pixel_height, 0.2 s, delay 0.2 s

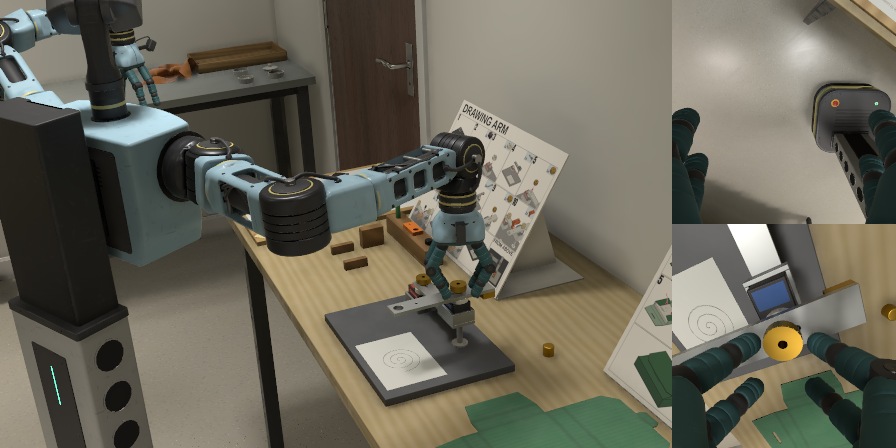R 149 693 1286, -1 100 -9, 100 1 -3, 31, tips 19 -23 131, 19 24 131, -19 24 131, -19 -23 131. L -526 540 2043, 0 100 0, 77 0 -64, 112, tips 19 66 131, 19 -66 131, -19 -66 131, -19 66 131. Base. Camera 830, -3 40 91, 100 8 0

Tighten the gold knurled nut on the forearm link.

R468282137500382500500t500500500i500500500m500499500r500500500 L132098290500500500500 B500500500
